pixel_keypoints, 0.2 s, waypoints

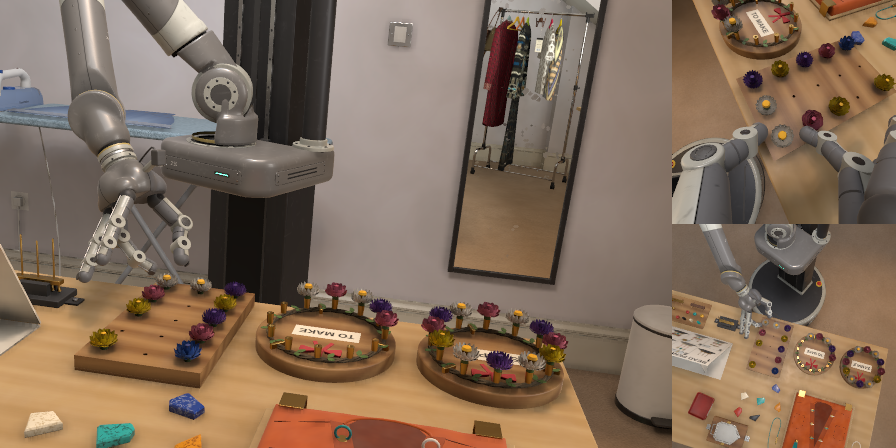R -283 55 1099, 46 87 -19, -61 15 -78, 40, tips 0 -33 176, 30 124 157, 0 30 178, -30 125 157. Camera 453, 8 -96 -28

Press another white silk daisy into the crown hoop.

R299466502343553504312565500t500500500i500500500m500500500r500500500
